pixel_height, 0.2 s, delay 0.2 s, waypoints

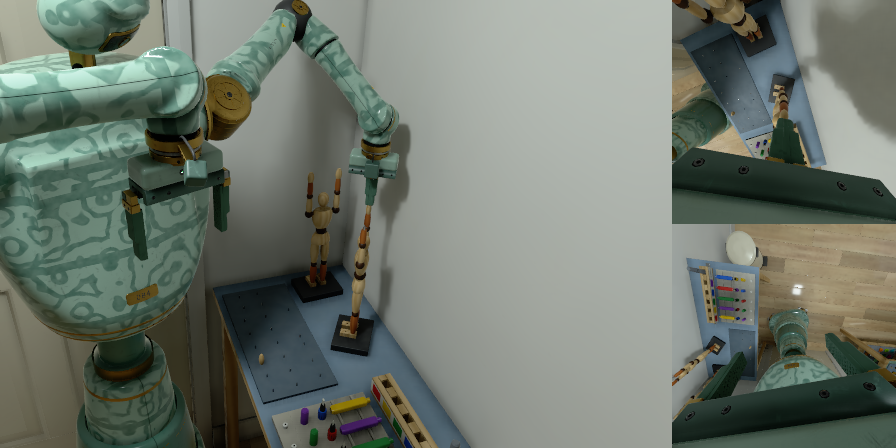R -177 435 671, 0 100 0, -74 1 -67, 110. L 133 670 1243, 1 100 -1, 98 -1 -18, 0. Base. Camera 1080, 4 51 86, 100 -7 0

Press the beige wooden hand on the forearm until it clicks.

R182234646500500501500 L368203399500500500501 B500500500
